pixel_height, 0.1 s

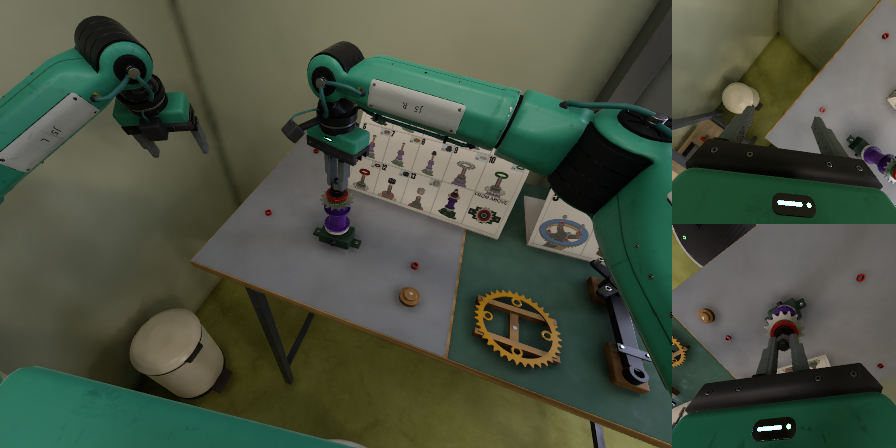R 3 383 475, 1 100 -2, -76 1 64, 18. L -317 338 524, -5 94 34, 99 0 15, 86. Base. Camera 561, 0 73 68, 100 0 0

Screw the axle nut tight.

R336180178501560499482 L178147223 B500500500
